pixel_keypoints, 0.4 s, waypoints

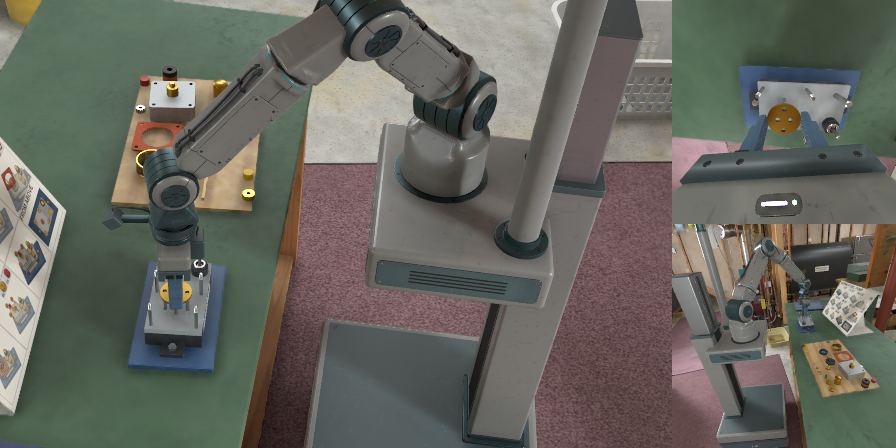R -247 99 1608, -7 73 68, -11 -69 72, 48. Base. Camera 1286, 8 -73 -68

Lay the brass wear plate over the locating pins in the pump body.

R338515503340620504340575502 B500500500
